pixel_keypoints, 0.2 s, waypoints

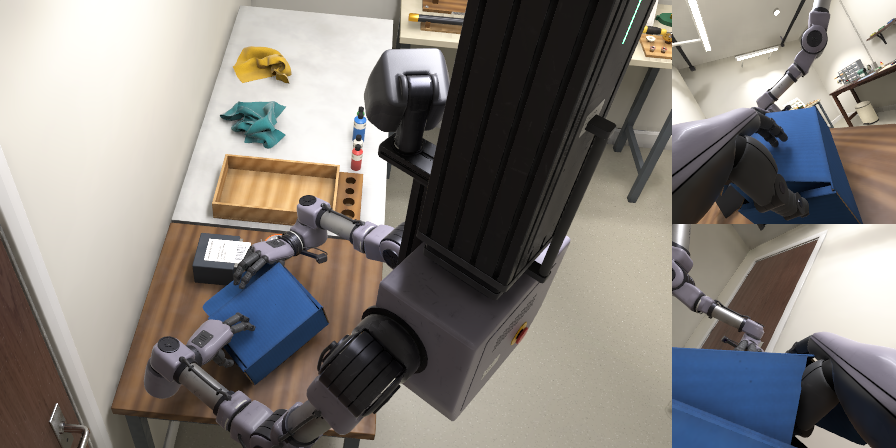R -203 153 1745, -53 85 -3, -48 -33 -81, 81, tips 16 -2 124, 25 94 125, 5 94 125, -11 40 67, -27 38 59. L -227 280 1677, 39 25 88, -45 89 -6, 81, tips 15 1 124, 25 -94 125, 5 -95 126, -11 -41 66, -27 -38 60. Base. Camera 1562, 6 -68 -73

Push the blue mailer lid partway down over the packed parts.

R446530501427597499408583501t499501500i500500500m500500500r500500500l500501500 L383666499395705500417644502t500500500i500501500m500498501r500500500l500500500 B500500500
